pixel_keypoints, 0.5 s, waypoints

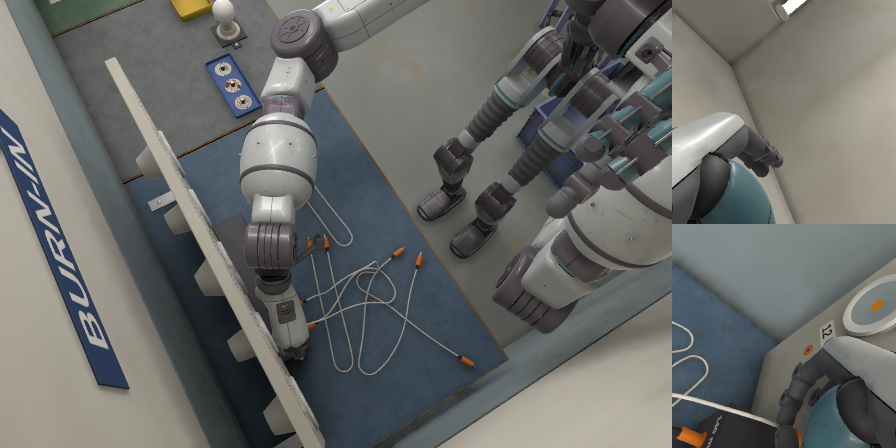R -110 230 1076, -24 42 87, 31 89 -34, 0, tips 26 49 133, 31 68 136, 8 55 84. L 197 -34 418, -80 60 4, 21 20 96, 119, tips 21 14 152, 30 -130 154, 6 -130 154. Base. Camera 2021, 2 -35 -94

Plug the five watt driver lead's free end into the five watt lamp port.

R457642499446656501448674499t499491501i496510500m500500508 L862299501t500500500i500500500m500500500
